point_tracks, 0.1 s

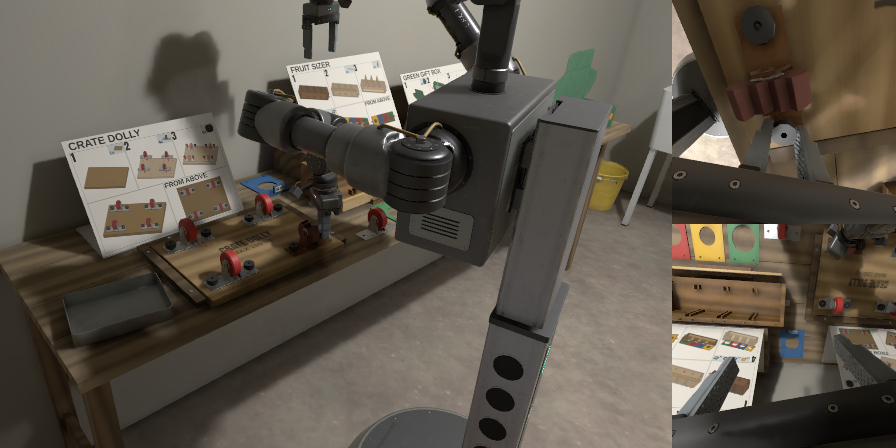R -42 -467 1446, -4 88 48, -52 40 -76, 110. L -33 19 1424, -3 88 48, -29 -47 83, 25. Base. Camera 751, 4 -87 -48
0: (320.6, 1.6, 1.388)
1: (332.1, 45.9, 1.495)
2: (306.1, 53.2, 1.397)
10: (323.4, 189.3, 1.366)
11: (320.2, 226.3, 1.443)
12: (324.9, 234.5, 1.405)
base: (0.000, 0.000, 0.000)

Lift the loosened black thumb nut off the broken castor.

0: (320.9, 1.6, 1.388)
1: (332.3, 46.0, 1.495)
2: (306.3, 53.2, 1.396)
10: (323.6, 188.0, 1.365)
11: (316.9, 226.6, 1.433)
12: (328.3, 231.6, 1.412)
